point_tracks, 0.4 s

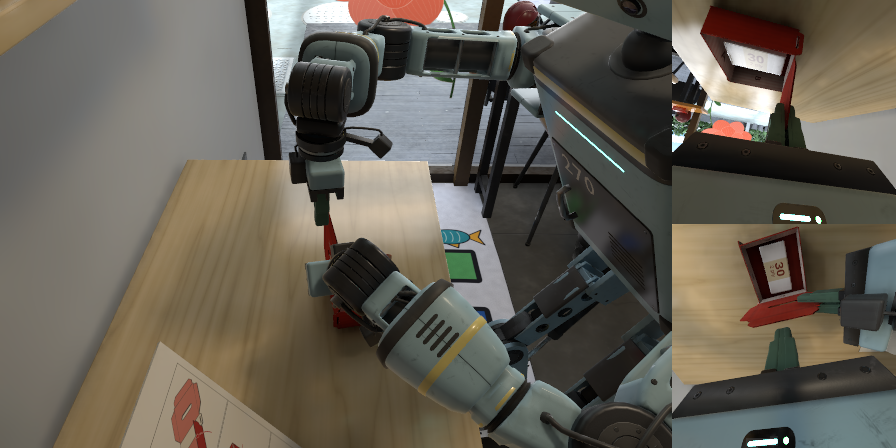R -22 -12 769, -1 76 65, 18 64 -75, 0. L 1 80 793, -14 8 99, -98 11 -15, 2. Base. Camera 703, -1 -76 -65
0: (320.1, 149.7, 0.691)
1: (319.6, 211.5, 0.777)
2: (321.6, 219.6, 0.762)
10: (348.2, 274.1, 0.675)
11: (329.3, 273.6, 0.792)
12: (342.5, 271.8, 0.795)
base: (0.000, 0.000, 0.000)

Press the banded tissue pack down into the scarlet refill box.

0: (325.0, 160.9, 0.706)
1: (324.0, 220.3, 0.791)
2: (326.1, 228.5, 0.776)
10: (348.3, 274.3, 0.675)
11: (329.8, 273.7, 0.792)
12: (342.0, 272.2, 0.795)
